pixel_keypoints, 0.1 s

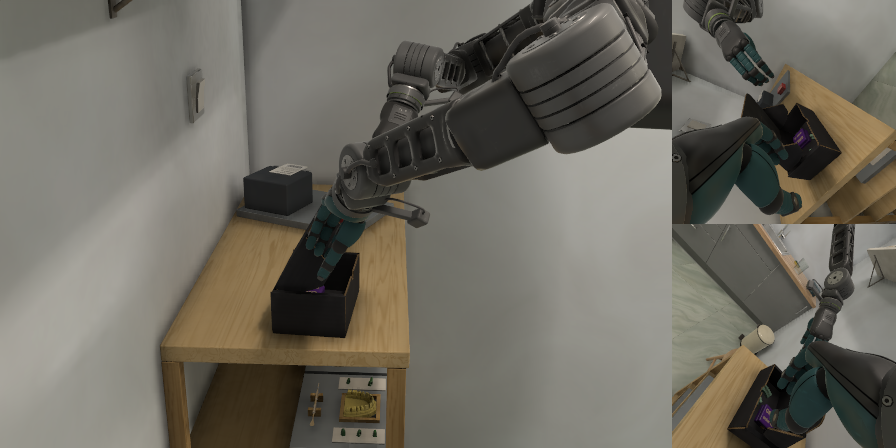R 81 -65 1323, -30 87 39, -17 35 -92, 30, tips 15 24 124, 21 69 125, 4 70 125, -13 70 122. L -15 54 1140, -43 82 39, -5 41 -91, 49, tips 15 -15 125, 21 -79 125, 4 -79 125, -12 -80 122. Base. Camera 1473, -1 -94 -35

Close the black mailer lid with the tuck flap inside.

R560330495550426493547439496t500500500i500500500m500500500r500500500 L495451506470575505474542508t500500500i500500500m500500500r500500500 B500500500
